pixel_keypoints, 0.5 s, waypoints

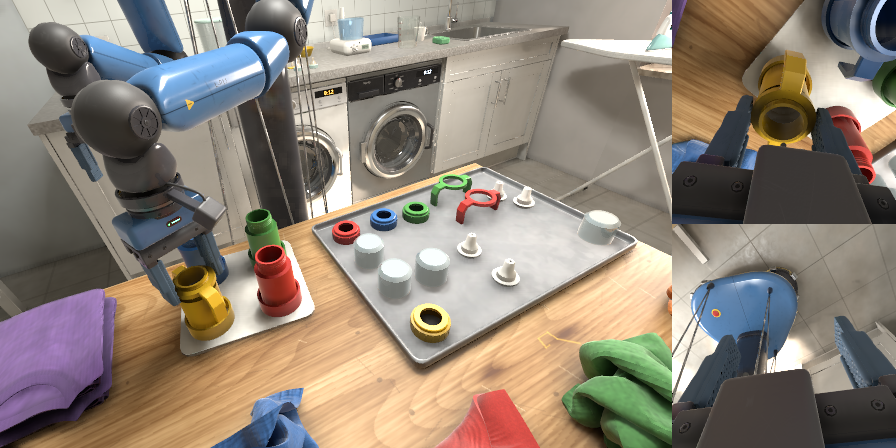R -438 -107 675, 7 81 59, -100 10 -1, 94. L -201 77 463, 8 81 58, 61 -50 62, 59. Base. Camera 423, -7 -81 -58

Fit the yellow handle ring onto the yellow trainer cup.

R256332500 L327482517380566507338610521 B500500500
